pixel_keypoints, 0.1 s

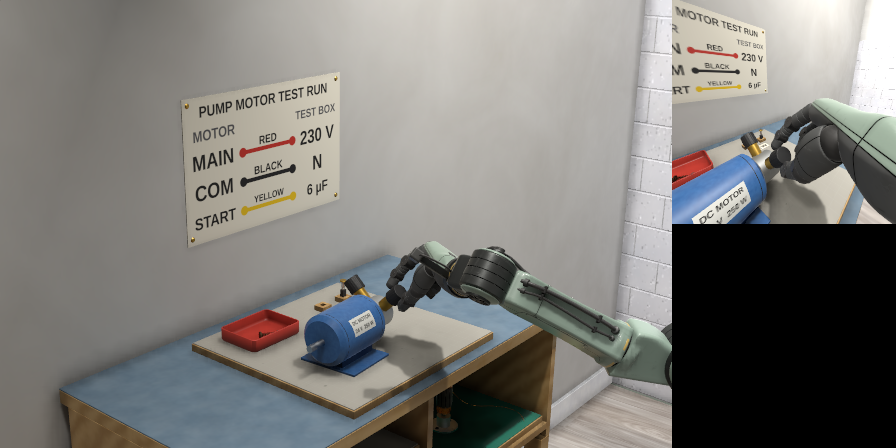R 112 119 1695, -57 55 61, 24 -61 76, 2, tips 4 41 148, 36 70 150, 8 53 90, -13 48 81. Base. Camera 751, 0 -95 -30

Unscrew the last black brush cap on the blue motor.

R606546501562608499564593502t495499500i504502500m499500500r500500500 B500500500
